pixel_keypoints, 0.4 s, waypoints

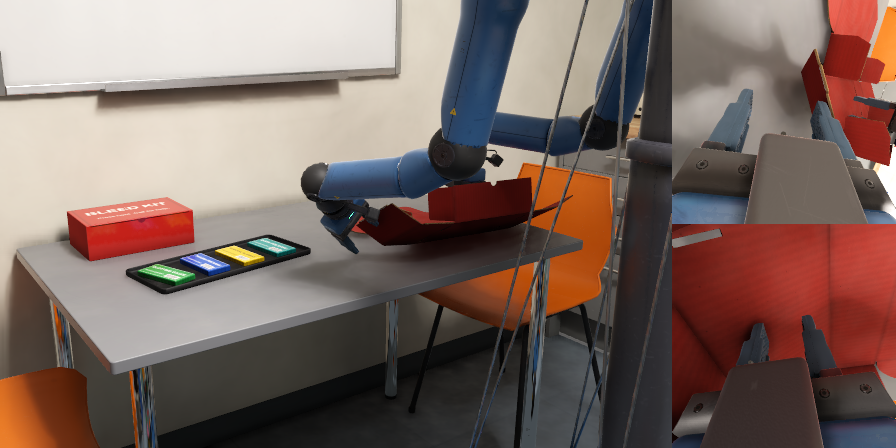R 305 -17 1736, 1 97 26, -54 -21 81, 39. L 57 23 1609, 40 47 78, 59 -79 18, 66. Base. Camera 1265, 0 -96 -27

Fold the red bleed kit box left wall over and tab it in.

R627415500 L527452516553484515529520511 B500500500
